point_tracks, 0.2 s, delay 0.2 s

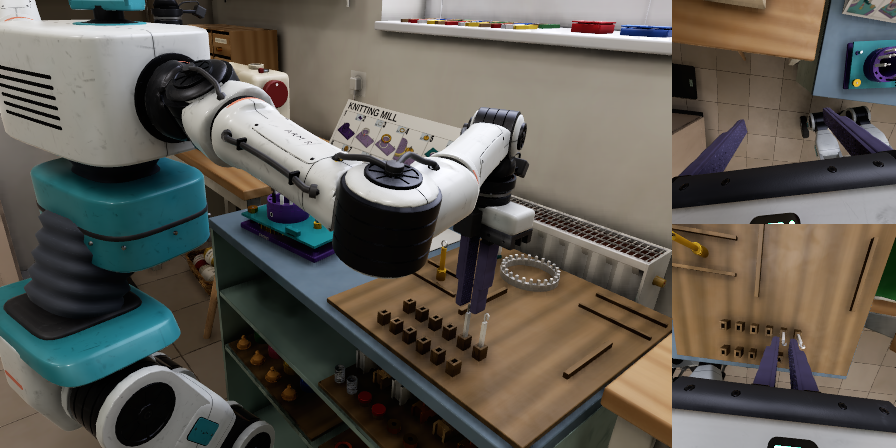R 206 116 764, -2 91 41, 59 34 -73, 16. L -392 -312 1236, -1 91 41, 79 26 -55, 128. Base. Camera 1236, 1 -91 -41
0: (480.7, 227.5, 0.715)
1: (460.6, 293.8, 0.778)
2: (479.5, 304.6, 0.751)
10: (170.1, 44.9, 1.186)
11: (195.2, 100.2, 1.195)
12: (158.1, 92.8, 1.277)
base: (0.000, 0.000, 0.000)

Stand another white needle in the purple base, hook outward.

0: (478.7, 244.8, 0.726)
1: (459.3, 308.7, 0.789)
2: (477.8, 319.8, 0.762)
